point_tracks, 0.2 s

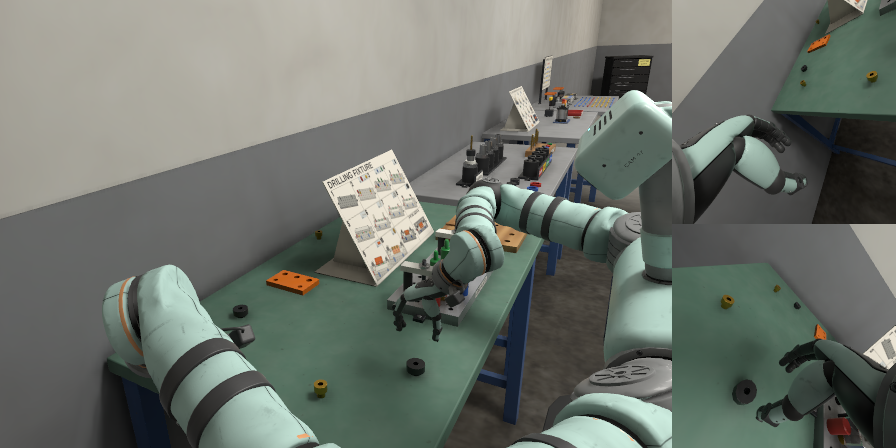R 152 196 904, 5 93 35, -80 -18 58, 58, tips 13 4 105, 20 75 106, 5 75 105. L -192 215 587, 4 94 35, 49 29 -82, 40, tips 13 -13 105, 20 -66 105, 6 -66 105. Base. Camera 589, -4 -94 -34
0: (417.8, 270.4, 0.862)
1: (436.3, 335.1, 0.882)
2: (398.5, 322.4, 0.927)
3: (0.013, 0.004, 0.105)
4: (0.020, 0.075, 0.106)
5: (0.005, 0.075, 0.105)
10: (158.8, 315.2, 0.545)
11: (180.8, 417.4, 0.562)
12: (169.8, 387.8, 0.612)
13: (0.013, -0.013, 0.105)
14: (0.020, -0.066, 0.105)
15: (0.006, -0.066, 0.105)
base: (0.000, 0.000, 0.000)

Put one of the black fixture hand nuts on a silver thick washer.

0: (416.2, 288.7, 0.865)
1: (435.1, 352.0, 0.887)
2: (395.9, 340.3, 0.927)
3: (0.012, 0.004, 0.105)
4: (0.020, 0.074, 0.105)
5: (0.005, 0.074, 0.105)
10: (158.9, 315.1, 0.545)
11: (180.9, 417.3, 0.562)
12: (170.0, 387.6, 0.612)
13: (0.013, -0.012, 0.105)
